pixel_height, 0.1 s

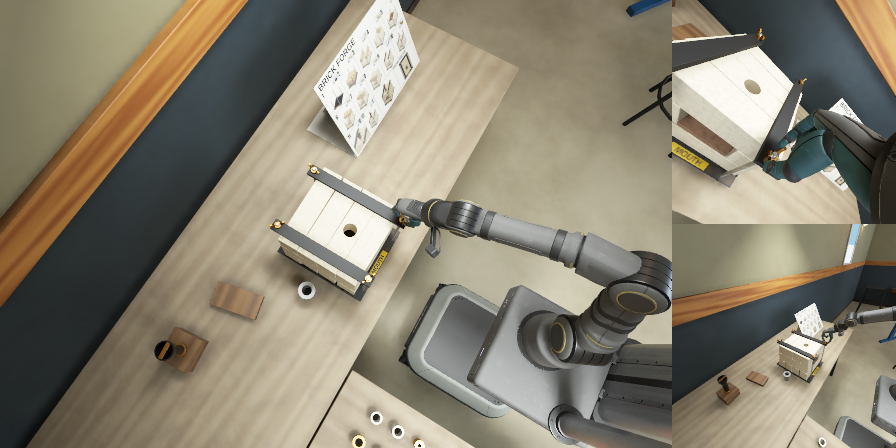R 170 1002 295, 1 100 0, -79 0 61, 15, tips 15 19 105, 12 58 105, 6 37 63. Base. Camera 1243, 0 96 27, 100 0 0

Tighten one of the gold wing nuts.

R404215260499480501495t500505499i501496499m500500499 B500500500
